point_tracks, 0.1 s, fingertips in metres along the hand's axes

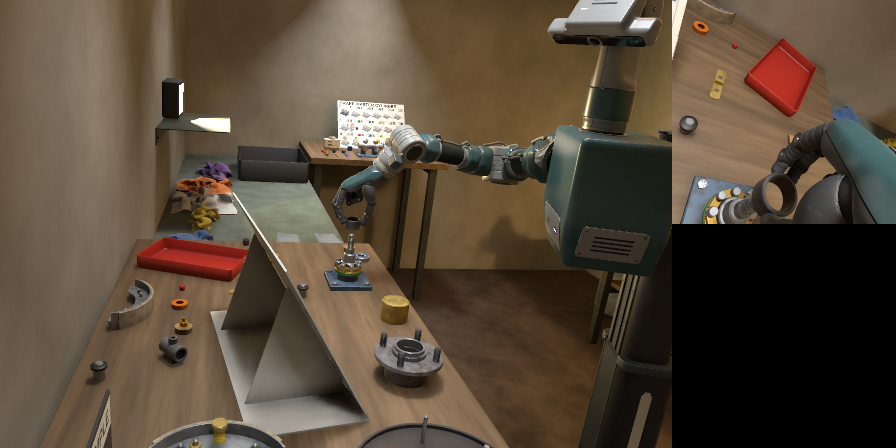R 42 -11 1372, -10 95 29, -98 -14 13, 33, tips 15 24 124, 24 71 125, 7 71 125, -10 43 56, -22 42 51. Base. Camera 555, 8 -95 -29
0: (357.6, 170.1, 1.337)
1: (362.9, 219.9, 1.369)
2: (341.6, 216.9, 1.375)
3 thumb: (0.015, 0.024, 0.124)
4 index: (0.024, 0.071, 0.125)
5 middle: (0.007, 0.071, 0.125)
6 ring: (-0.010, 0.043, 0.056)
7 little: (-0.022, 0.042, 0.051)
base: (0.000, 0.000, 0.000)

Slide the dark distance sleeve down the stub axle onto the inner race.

0: (357.7, 171.3, 1.339)
1: (359.9, 220.6, 1.371)
2: (344.7, 218.4, 1.375)
3 thumb: (0.017, 0.037, 0.121)
4 index: (0.023, 0.064, 0.124)
5 middle: (0.006, 0.065, 0.123)
6 ring: (-0.011, 0.044, 0.055)
7 little: (-0.021, 0.041, 0.052)
